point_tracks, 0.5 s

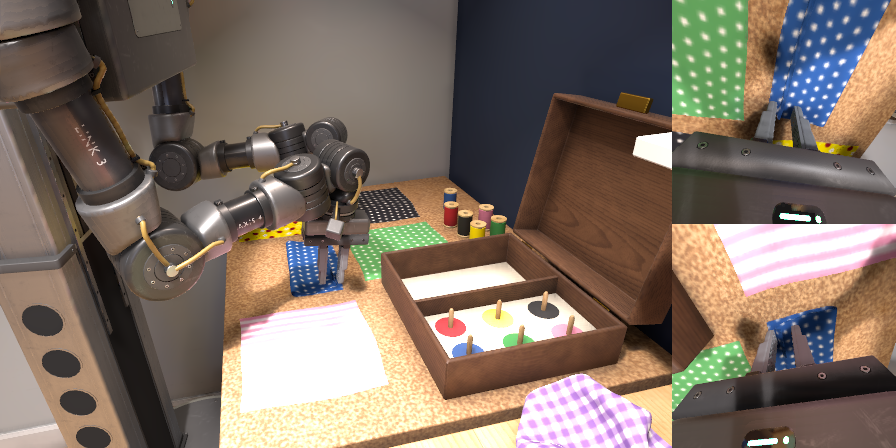R -8 93 814, -7 91 42, -98 2 -21, 22. L -31 23 960, -6 93 35, -98 1 -20, 22. Camera 461, -6 -90 -44
0: (335.3, 214.0, 0.764)
1: (341.7, 274.1, 0.818)
2: (319.0, 275.0, 0.810)
10: (323.6, 179.2, 0.918)
11: (311.0, 233.7, 0.956)
12: (330.2, 233.3, 0.965)

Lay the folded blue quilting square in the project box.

0: (342.7, 210.2, 0.764)
1: (351.3, 270.4, 0.819)
2: (324.4, 271.6, 0.809)
10: (329.2, 175.9, 0.918)
11: (315.6, 230.8, 0.956)
12: (338.4, 230.0, 0.965)
